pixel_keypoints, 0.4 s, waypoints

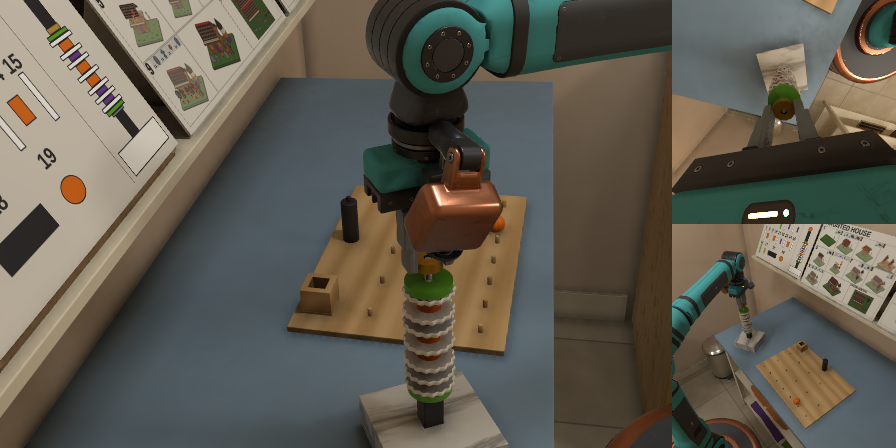R 92 31 849, 7 85 52, 95 -22 23, 28. Camera 1564, -7 -85 -52

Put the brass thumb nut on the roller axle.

R589399506581561510600554503
